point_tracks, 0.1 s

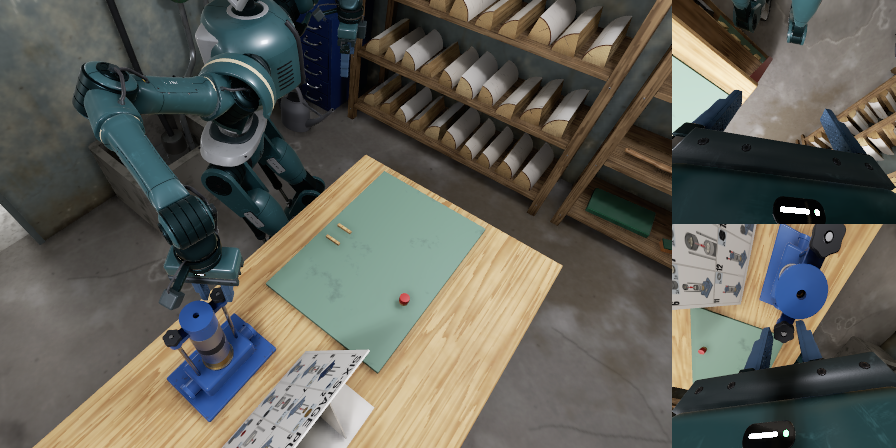R -214 125 749, -2 61 79, -100 -6 2, 33. L 33 -468 1196, -2 61 79, 16 -78 60, 110. Base. Camera 937, 2 -61 -79
0: (200.7, 255.8, 0.654)
1: (230.9, 293.4, 0.749)
2: (201.5, 291.4, 0.750)
10: (348.8, 18.0, 1.101)
11: (349.9, 47.8, 1.235)
12: (343.3, 72.5, 1.157)
base: (0.000, 0.000, 0.000)

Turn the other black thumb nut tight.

0: (201.3, 255.7, 0.654)
1: (227.0, 294.0, 0.748)
2: (206.6, 290.7, 0.751)
